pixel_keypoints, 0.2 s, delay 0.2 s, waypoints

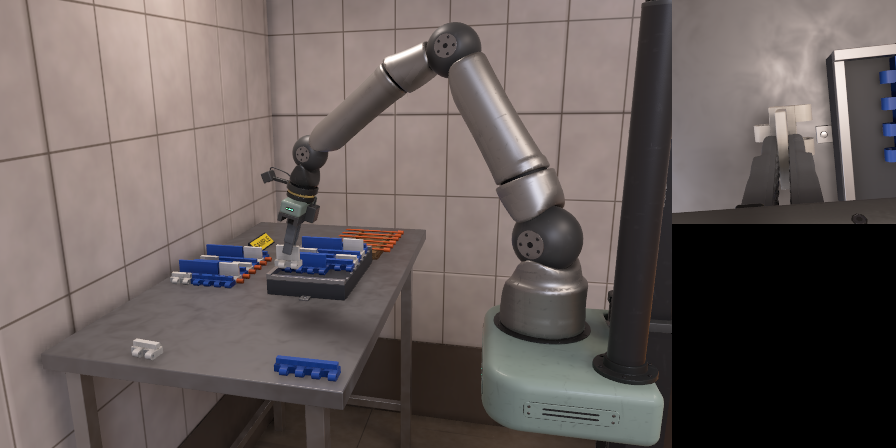R -106 54 1293, -23 92 31, 29 -24 93, 7. Base. Camera 507, -2 -97 -24

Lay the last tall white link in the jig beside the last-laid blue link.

R496441542483514544487510539 B500500500
